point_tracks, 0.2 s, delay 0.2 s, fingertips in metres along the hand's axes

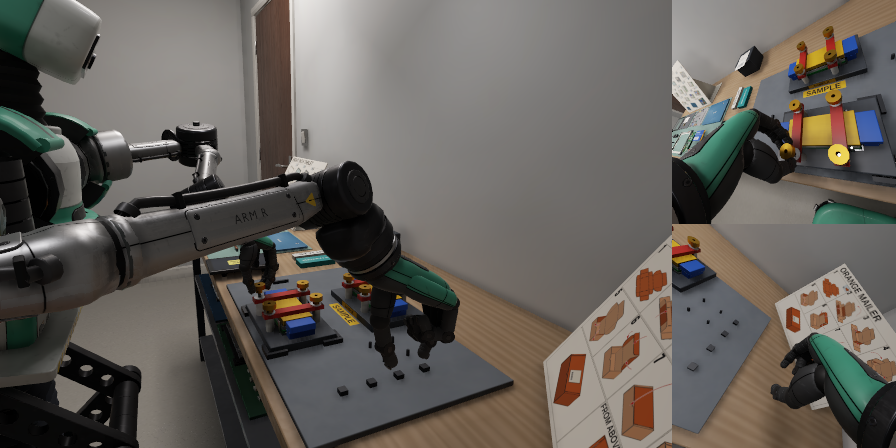R 84 150 473, 1 97 24, 91 -11 40, 17, tips 15 24 124, 15 69 126, 6 44 74, -10 40 66, -21 39 60. L -156 122 820, 0 97 22, -58 18 -79, 18, tips 16 -28 124, 24 -62 125, 7 -62 125, -10 -43 56, -22 -42 51. Base. Camera 400, 1 -97 -23
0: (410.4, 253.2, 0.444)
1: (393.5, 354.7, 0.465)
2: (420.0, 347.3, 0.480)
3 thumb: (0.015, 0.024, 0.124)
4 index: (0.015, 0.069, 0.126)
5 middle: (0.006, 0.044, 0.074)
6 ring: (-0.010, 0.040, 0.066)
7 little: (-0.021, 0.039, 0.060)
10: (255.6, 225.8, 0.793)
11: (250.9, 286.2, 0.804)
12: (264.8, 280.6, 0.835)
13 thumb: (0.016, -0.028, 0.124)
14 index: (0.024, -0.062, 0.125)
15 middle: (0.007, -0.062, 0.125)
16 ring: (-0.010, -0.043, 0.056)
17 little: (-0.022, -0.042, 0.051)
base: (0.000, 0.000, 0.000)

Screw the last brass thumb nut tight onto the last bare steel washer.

0: (410.6, 253.1, 0.444)
1: (393.5, 354.7, 0.465)
2: (420.2, 347.2, 0.480)
3 thumb: (0.015, 0.025, 0.124)
4 index: (0.016, 0.068, 0.126)
6 ring: (-0.010, 0.041, 0.066)
7 little: (-0.021, 0.039, 0.059)
10: (256.0, 228.5, 0.794)
11: (252.0, 288.5, 0.807)
12: (264.4, 283.4, 0.834)
13 thumb: (0.015, -0.028, 0.124)
14 index: (0.024, -0.061, 0.125)
15 middle: (0.007, -0.061, 0.125)
16 ring: (-0.010, -0.042, 0.056)
17 little: (-0.021, -0.041, 0.051)
